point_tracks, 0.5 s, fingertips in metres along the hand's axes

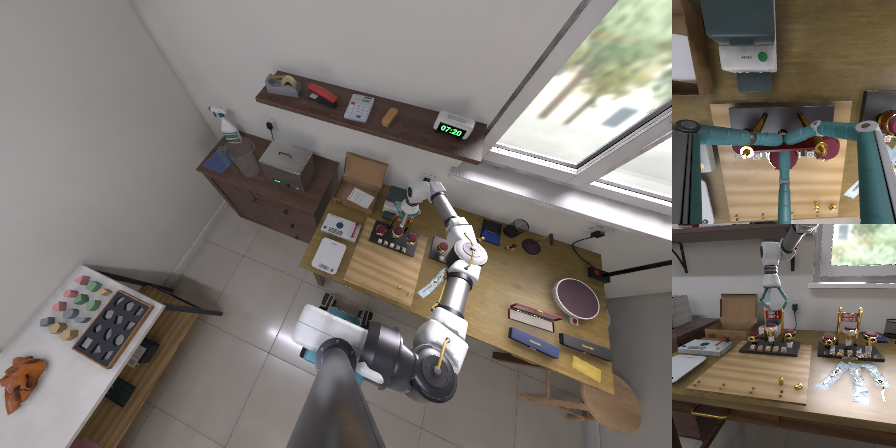R 364 -17 1234, 3 43 90, 60 71 -36, 6, tips 0 -8 167, 8 3 167, -9 6 168. Base. Camera 1259, 0 -42 -91
0: (406.7, 209.3, 1.126)
1: (399.5, 218.3, 1.238)
2: (402.7, 221.6, 1.229)
3 thumb: (0.000, -0.008, 0.167)
4 index: (0.008, 0.003, 0.167)
5 middle: (-0.009, 0.006, 0.168)
base: (0.000, 0.000, 0.000)

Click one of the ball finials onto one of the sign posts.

0: (406.6, 209.2, 1.125)
1: (398.1, 217.0, 1.242)
2: (404.0, 222.9, 1.225)
3 thumb: (0.000, -0.019, 0.168)
4 index: (0.017, 0.009, 0.168)
5 middle: (-0.016, 0.010, 0.168)
